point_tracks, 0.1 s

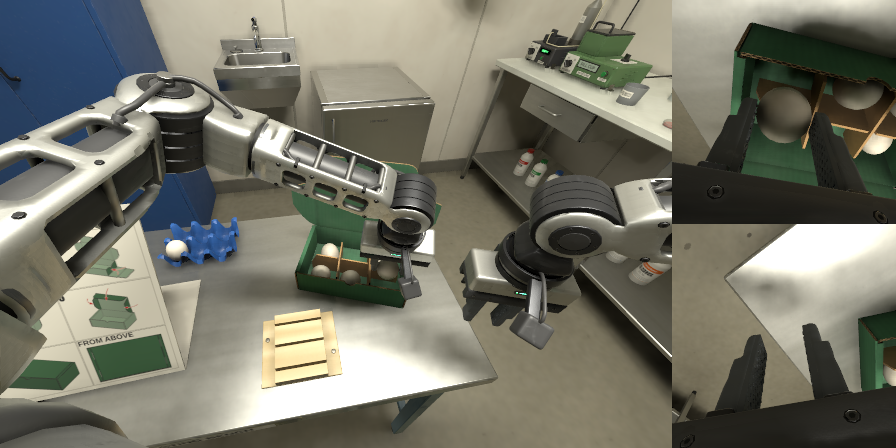R 221 135 405, 1 68 73, -98 -14 14, 30. L 101 80 519, 4 51 86, -98 -14 13, 43. Base. Head 16 45. Camera 524, 0 -71 -71
0: (522.3, 268.4, 0.317)
1: (500.1, 316.3, 0.402)
2: (464.7, 310.0, 0.409)
10: (397.5, 235.9, 0.415)
11: (371.5, 262.3, 0.523)
12: (404.3, 267.5, 0.515)
base: (0.000, 0.000, 0.000)
head: (0.275, 0.783)

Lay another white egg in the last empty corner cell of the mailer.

10: (394.6, 245.5, 0.431)
11: (370.4, 269.2, 0.539)
12: (401.2, 274.2, 0.531)
